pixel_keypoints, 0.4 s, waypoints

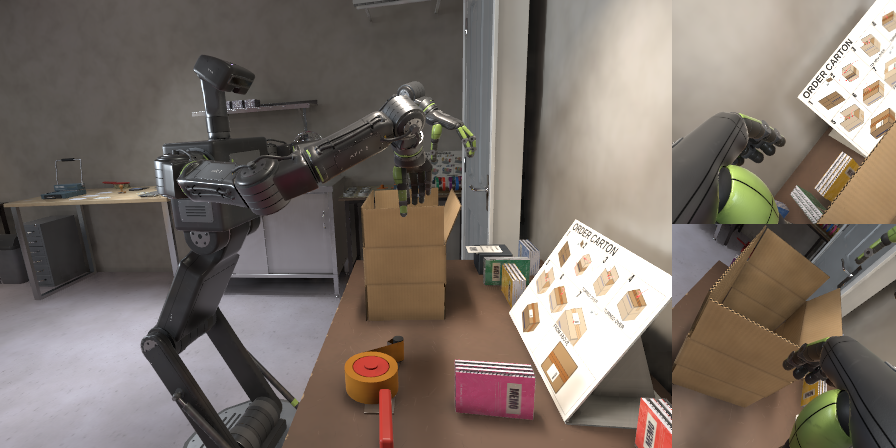R 161 -44 910, 9 96 27, 30 -29 91, 91, tips 15 -6 124, 21 100 125, 4 99 126, -12 100 123, -28 101 104. L 333 -198 1156, 16 97 16, -82 4 57, 91, tips 15 7 124, 21 -100 126, 4 -99 126, -12 -97 123, -28 -96 106. Base. Camera 528, -7 -97 -23

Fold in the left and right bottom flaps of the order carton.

R556391508552480514567459512t500494499i500506499m500507499r500506499l500504498 L589349577577410582609404562t501506498i500494498m500493499r500490498l500492496 B500500500
